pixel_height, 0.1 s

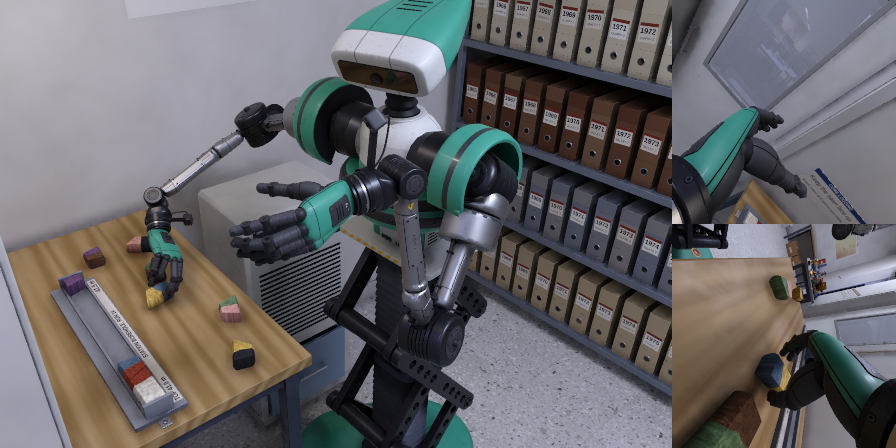R -444 888 1219, -32 82 -47, 74 -9 -67, 58, tips 15 11 125, 23 85 126, 7 84 125, -10 40 65, -22 39 58. L -119 405 729, -97 12 19, 18 -8 98, 96, tips 15 12 123, 21 -106 124, 4 -106 125, -13 -107 122, -28 -104 102. Base. Camera 924, 0 51 86, 100 1 0

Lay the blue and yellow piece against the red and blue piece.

R158289027500500500482t500510500i500488500m500488501r500500501l500500501 L252210520 B500500500
